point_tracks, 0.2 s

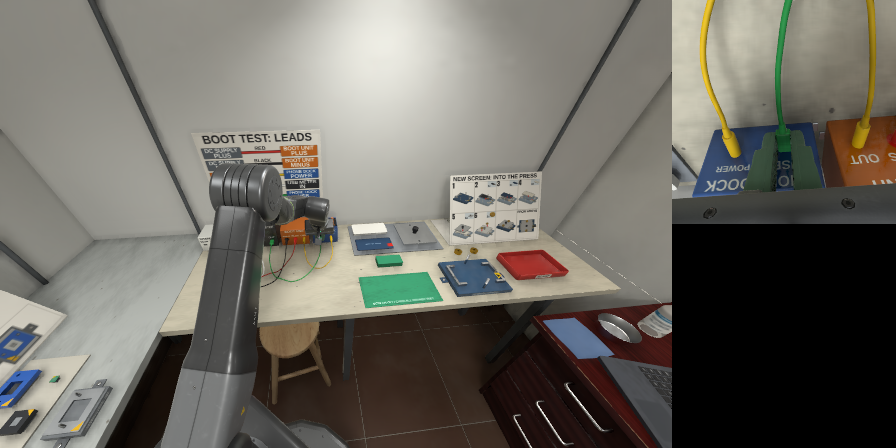R -68 59 959, -4 50 87, -99 6 -8, 12. Base. Camera 666, 0 -80 -60
0: (318.2, 222.9, 0.855)
1: (322.7, 236.6, 0.960)
2: (315.3, 237.1, 0.958)
base: (0.000, 0.000, 0.000)

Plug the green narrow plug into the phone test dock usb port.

0: (318.1, 222.9, 0.855)
1: (324.1, 236.5, 0.961)
2: (313.7, 237.2, 0.957)
